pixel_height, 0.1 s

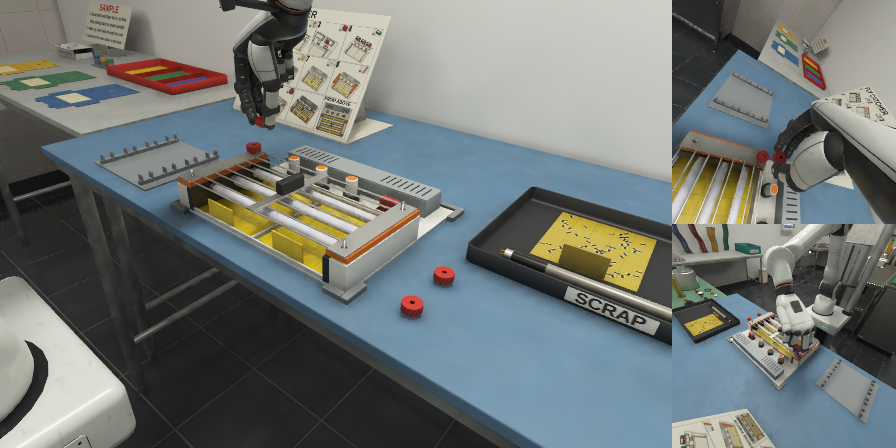R -127 250 811, 2 100 1, -55 0 83, 17, tips 22 47 176, 34 86 177, 9 85 178, -14 61 79, -31 60 72. Base. Camera 380, 1 50 86, 100 -1 0

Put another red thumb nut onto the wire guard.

R241120130498463502485t502516495i498492498m500492497r500500500l501500500 B500500500
